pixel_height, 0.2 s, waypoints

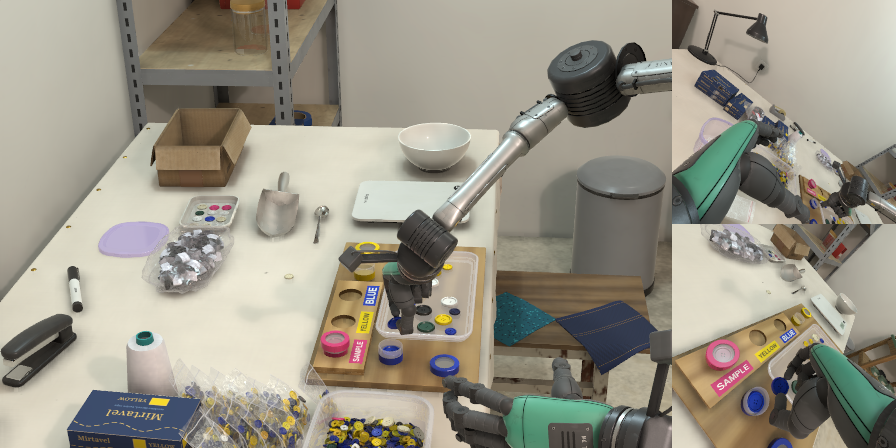R 61 857 1333, 1 100 -1, -19 1 98, 12, tips 18 28 107, 18 65 108, 6 44 64, -10 42 58, -22 41 53. L 149 638 884, -23 19 96, 97 -3 24, 96, tips 15 12 123, 21 -106 124, 4 -106 125, -13 -107 122, -28 -104 102. Camera 912, -2 46 89, 100 4 0

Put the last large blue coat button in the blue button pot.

R393331055500499501488t500503499i500495498m500500500r500500500l500500500 L507377274
